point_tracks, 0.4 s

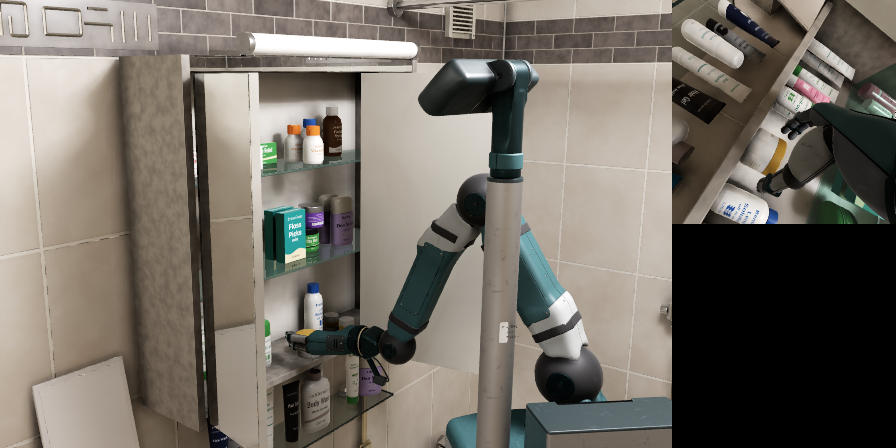R -55 256 1572, -35 -1 94, -94 -2 -35, 76, tips 15 1 125, 21 92 125, 4 92 125. Camera 623, 0 -98 -21
0: (328.7, 346.9, 1.460)
1: (330.5, 336.6, 1.589)
2: (289.9, 338.3, 1.555)
3: (0.015, 0.001, 0.125)
4: (0.021, 0.092, 0.125)
5: (0.004, 0.092, 0.125)

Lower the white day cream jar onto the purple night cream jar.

0: (326.2, 351.6, 1.475)
1: (328.8, 340.7, 1.605)
2: (288.5, 342.5, 1.572)
3: (0.015, 0.002, 0.125)
